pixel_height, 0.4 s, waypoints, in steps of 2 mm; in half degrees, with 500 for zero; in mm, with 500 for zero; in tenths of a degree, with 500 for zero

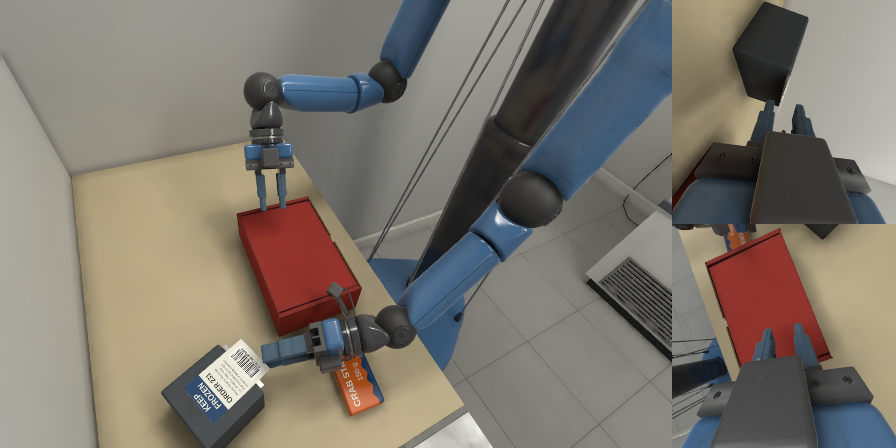R -68 550 538, 15 79 -59, -97 0 -24, 29. L -38 615 241, -96 14 -23, -11 -98 -13, 28. Base. Camera 1559, 9 74 67, 99 -12 0

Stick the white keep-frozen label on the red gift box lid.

R272203505500500500501 L262357471500500500472 B500500500
